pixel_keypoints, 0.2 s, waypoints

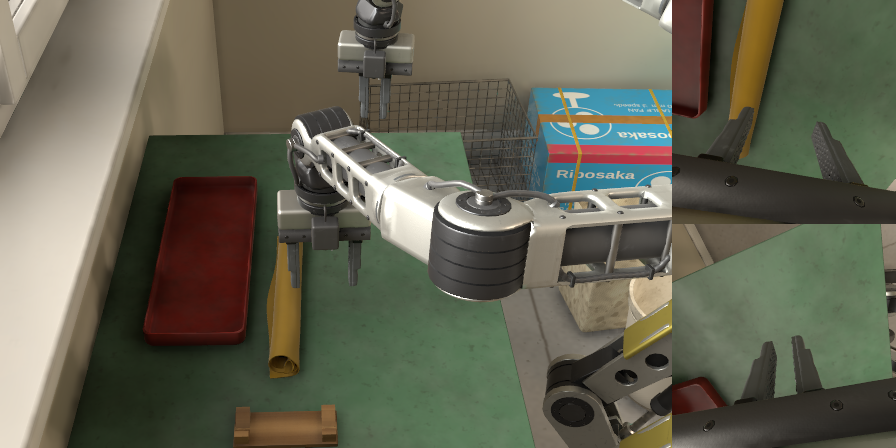R 60 -180 1441, 0 79 61, 99 7 -8, 18. L -15 66 1178, 0 79 61, 100 -3 5, 62. Base. Camera 1631, 0 -79 -61

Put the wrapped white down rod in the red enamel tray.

R539223500 L487462500 B538500475
